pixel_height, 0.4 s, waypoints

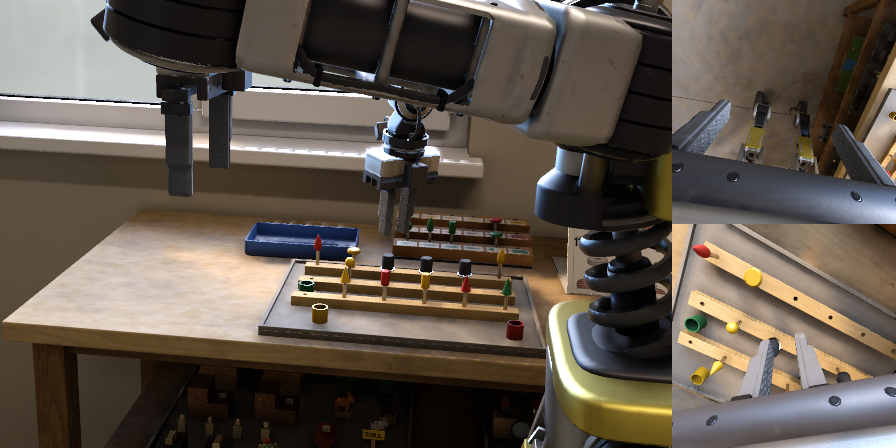R 107 388 1324, -6 99 9, 83 0 55, 24. L -121 188 813, 0 100 0, 16 0 99, 110. Base. Camera 502, 1 28 96, 100 -4 0

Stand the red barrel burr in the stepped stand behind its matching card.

R385252100500480500500 L200167314 B500500500
